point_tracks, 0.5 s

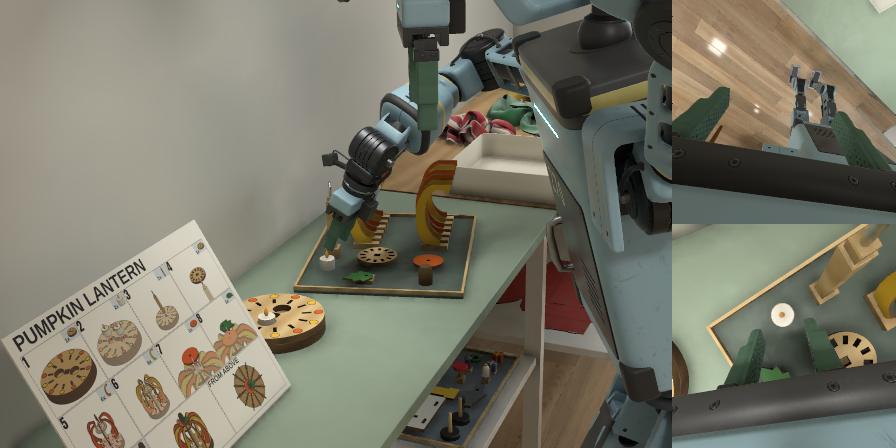R 2 28 1968, -32 78 54, 50 -34 79, 44. L 94 -131 1102, 4 93 36, 0 -36 93, 110. Base. Camera 812, -5 -93 -36
0: (356.5, 188.5, 1.903)
1: (327.7, 243.5, 1.943)
2: (344.1, 231.9, 1.993)
10: (420.2, -9.0, 1.058)
11: (417.2, 88.6, 1.162)
12: (427.0, 118.7, 1.041)
base: (0.000, 0.000, 0.000)

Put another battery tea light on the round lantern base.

0: (351.4, 197.6, 1.915)
1: (322.5, 251.8, 1.955)
2: (338.9, 240.0, 2.005)
10: (420.7, -9.2, 1.058)
11: (417.6, 88.5, 1.162)
12: (427.4, 118.4, 1.041)
